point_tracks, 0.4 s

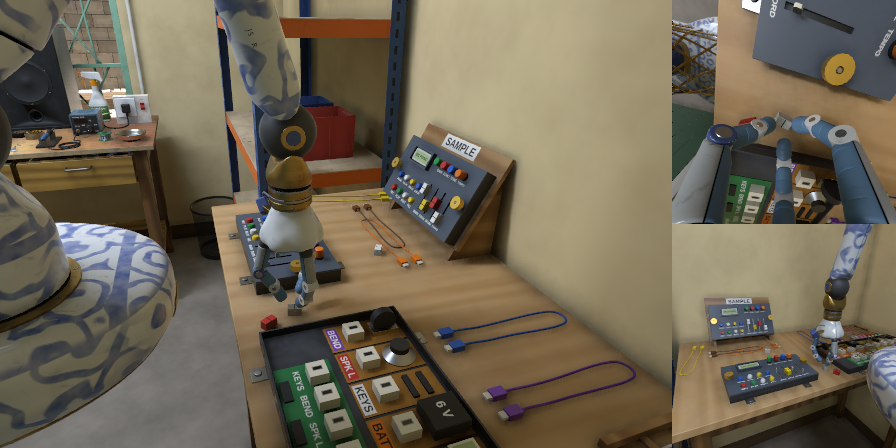R -65 106 670, -1 90 44, 100 -3 8, 21, tips 0 -19 147, 16 9 147, -16 9 147. Base. Camera 426, 1 -90 -43
0: (290.6, 221.6, 0.617)
1: (279.8, 291.9, 0.669)
2: (306.7, 290.7, 0.672)
3: (0.000, -0.019, 0.147)
4: (0.016, 0.009, 0.147)
5: (-0.016, 0.009, 0.147)
base: (0.000, 0.000, 0.000)

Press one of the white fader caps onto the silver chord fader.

0: (290.3, 234.0, 0.625)
1: (279.6, 302.6, 0.676)
2: (306.3, 301.3, 0.679)
4: (0.017, 0.010, 0.147)
5: (-0.015, 0.009, 0.146)
